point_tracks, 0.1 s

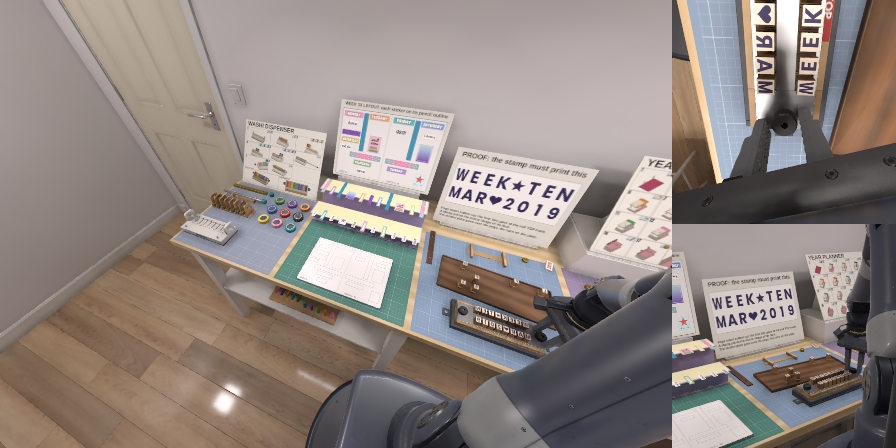R 553 299 597, 0 69 72, 6 -72 69, 31. Base. Camera 686, 0 -69 -72
0: (577.4, 317.6, 0.510)
1: (548.1, 345.5, 0.579)
2: (537.0, 325.1, 0.615)
base: (0.000, 0.000, 0.000)

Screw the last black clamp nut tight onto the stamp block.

0: (577.3, 317.4, 0.511)
1: (551.9, 344.4, 0.581)
2: (533.0, 325.8, 0.614)
